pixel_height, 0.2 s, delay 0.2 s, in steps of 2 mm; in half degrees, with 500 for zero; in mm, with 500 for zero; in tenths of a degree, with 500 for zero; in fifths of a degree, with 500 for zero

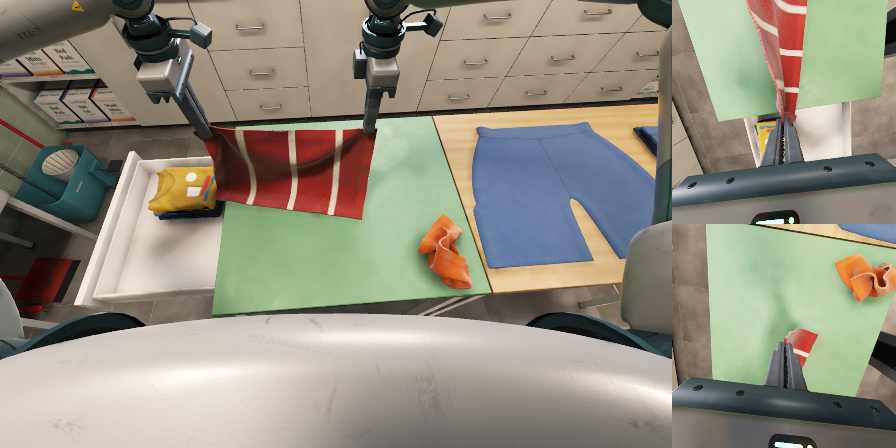R 76 429 468, -1 100 0, 7 0 -100, 3. L -289 421 443, 0 100 -1, 7 -1 -100, 3. Base. Head 0 63. Camera 1468, 0 89 45, 100 0 0

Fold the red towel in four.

R377122521497500499501 L213127526497500500501 B500500500
